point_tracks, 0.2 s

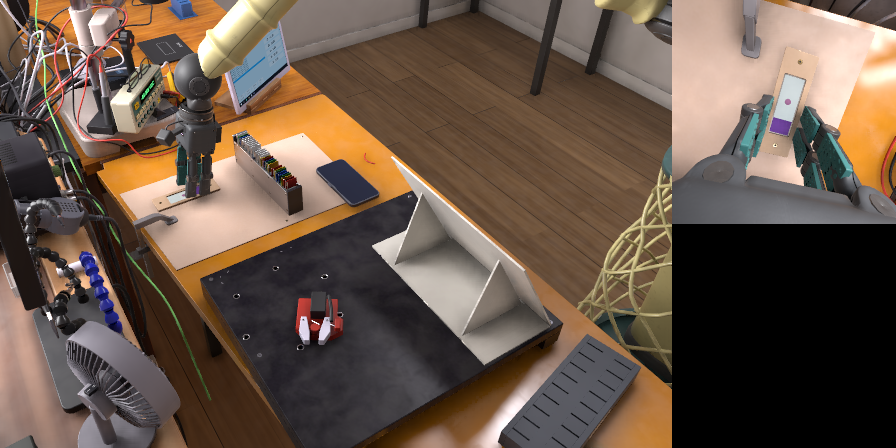R -295 -87 1286, -17 80 57, -53 -57 63, 37. Base. Camera 824, -1 -74 -67
0: (194.7, 129.3, 1.217)
1: (197.6, 188.1, 1.268)
2: (187.2, 173.7, 1.304)
base: (0.000, 0.000, 0.000)

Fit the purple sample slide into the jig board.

0: (194.5, 128.2, 1.214)
1: (201.3, 192.4, 1.252)
2: (183.5, 167.9, 1.314)
